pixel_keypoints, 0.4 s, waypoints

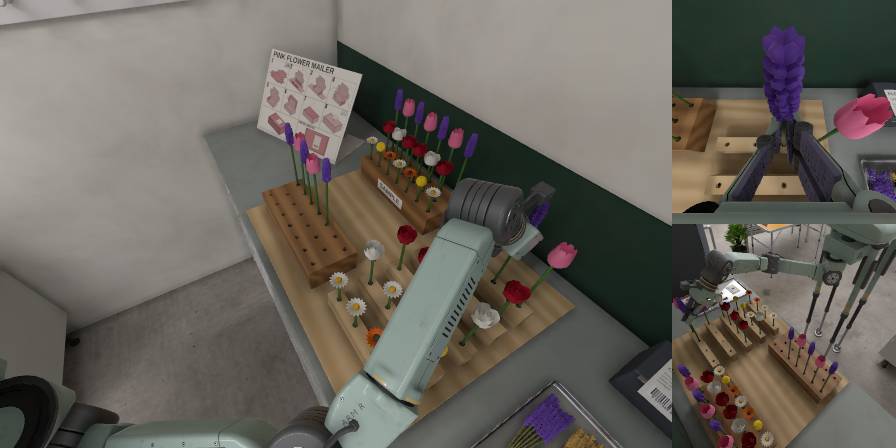R 344 34 561, 64 22 74, 48 64 -60, 5. Base. Camera 645, -2 -68 -74

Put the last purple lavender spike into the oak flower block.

R662474453671493461683506460 B500500500
